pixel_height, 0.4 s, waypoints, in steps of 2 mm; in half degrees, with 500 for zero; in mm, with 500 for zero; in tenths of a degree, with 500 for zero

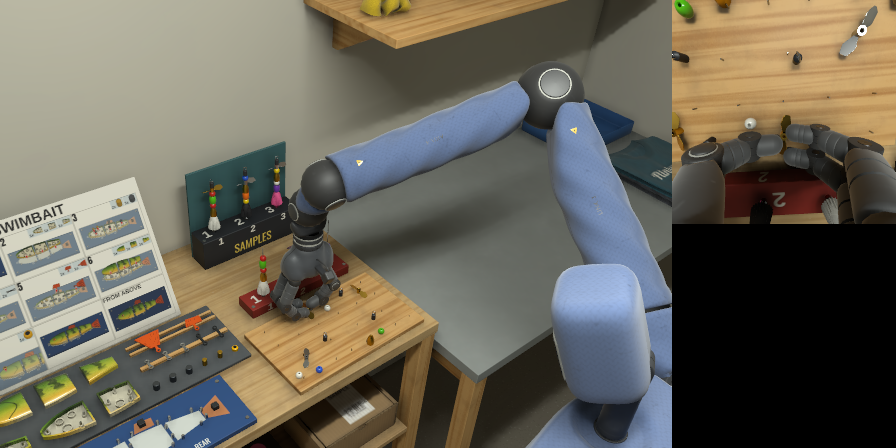R -12 1041 1117, 0 100 0, -86 0 -52, 2, tips 0 -13 158, 15 11 160, -15 11 160. Base. Camera 1937, 3 59 81, 100 -5 0

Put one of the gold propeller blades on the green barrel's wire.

R299277490500450501498t500502499i500498499m500499500 B500500500
